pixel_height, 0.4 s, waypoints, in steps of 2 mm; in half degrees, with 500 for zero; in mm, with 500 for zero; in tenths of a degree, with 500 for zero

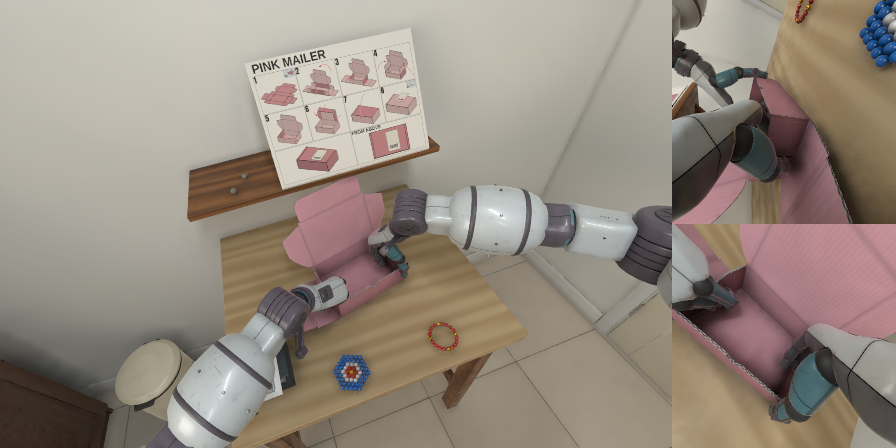R 87 728 529, 25 96 -16, -60 28 75, 65, tips 21 14 153, 30 95 154, 7 104 154. L -110 748 463, -24 79 56, -91 1 -41, 0, tips 17 -47 152, 25 -64 154, 7 -64 154. Base. Camera 1551, -8 71 70, 99 11 0

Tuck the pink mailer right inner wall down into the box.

R394261417482499485498t500502500i500504500m499498500 L325296389496500500500t508474490i503518492m500507496 B500500500
